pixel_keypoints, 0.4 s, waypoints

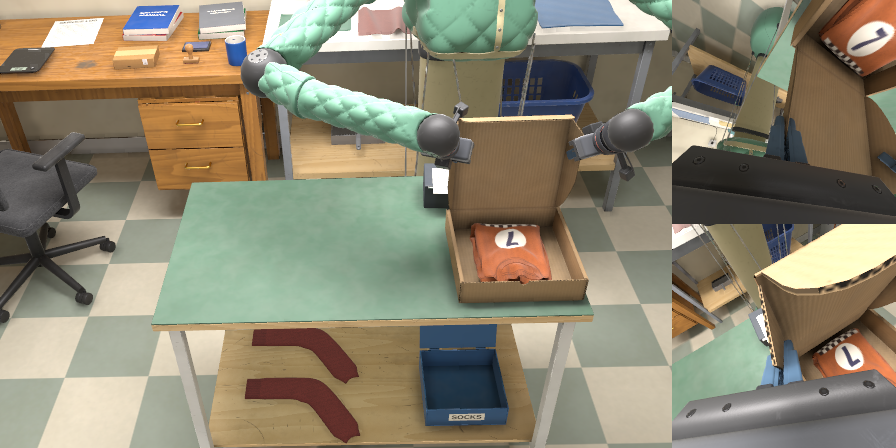R 274 -157 1662, 30 12 95, 93 20 -32, 3. L 556 -164 1652, -23 13 96, -93 26 -26, 3. Base. Camera 1165, -4 -78 -62

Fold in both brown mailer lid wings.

R621384496612399498625399500 L752379497725395501737394499 B500500500
